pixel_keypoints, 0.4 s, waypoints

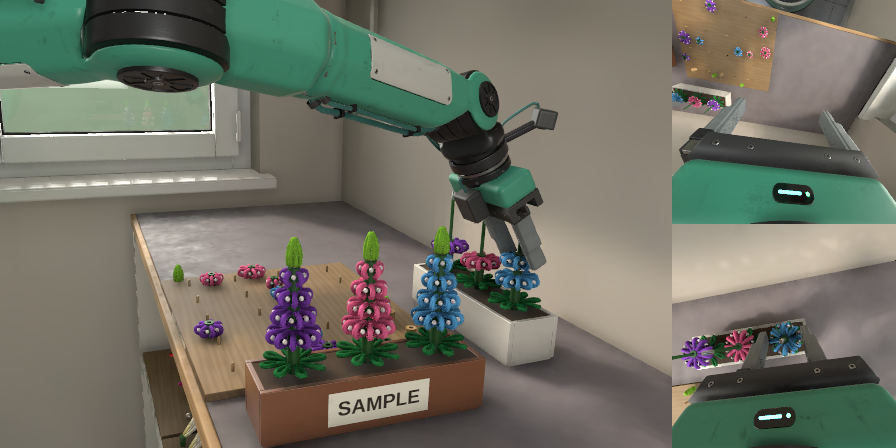R 233 36 793, 45 81 37, 36 21 -91, 48. L -126 -342 1042, -3 97 25, -39 -24 89, 110. Base. Camera 358, 2 -97 -25

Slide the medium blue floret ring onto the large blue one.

R647427501662534509702558492 L423108500 B500500500
